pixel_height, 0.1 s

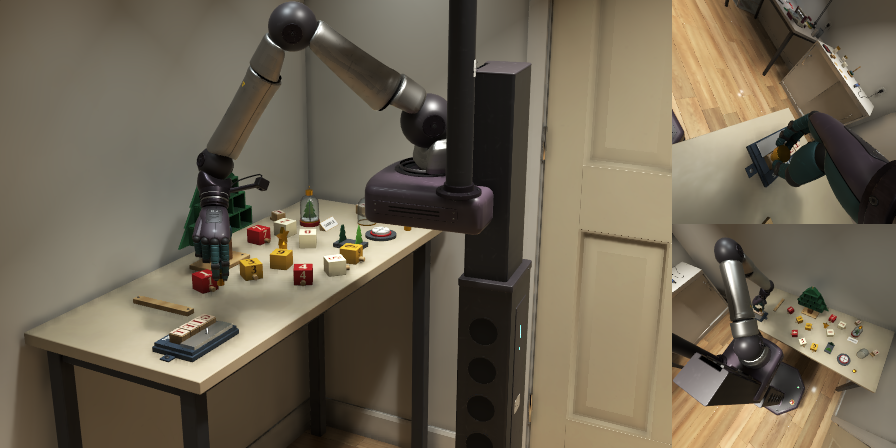R -254 730 1920, -3 100 0, 5 0 -100, 20, tips 15 29 124, 24 64 125, 6 65 125, -11 43 56, -22 42 51. Base. Camera 863, 0 31 95, 100 1 0

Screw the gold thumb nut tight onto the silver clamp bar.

R208293110500491497485t501514496i499493498m500492497r500500500l501499500 B500500500
